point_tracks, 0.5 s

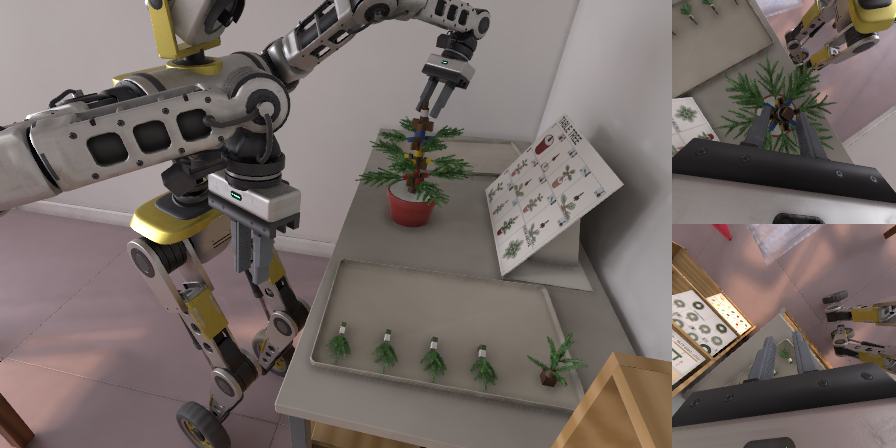R -108 56 496, -11 89 45, -77 -36 52, 25. L 222 -276 933, -43 87 26, -56 -48 68, 36. Base. Camera 1376, 1 -83 -56
0: (252.4, 178.9, 0.442)
1: (262.6, 274.0, 0.484)
2: (239.4, 259.2, 0.508)
10: (452.0, 60.4, 0.902)
11: (418.7, 105.7, 0.952)
12: (435.4, 112.0, 0.914)
base: (0.000, 0.000, 0.000)

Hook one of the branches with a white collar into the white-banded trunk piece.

0: (252.6, 178.8, 0.442)
1: (262.8, 273.8, 0.484)
2: (239.6, 259.0, 0.508)
10: (467.5, 47.3, 0.910)
11: (433.7, 92.8, 0.960)
12: (450.9, 98.6, 0.922)
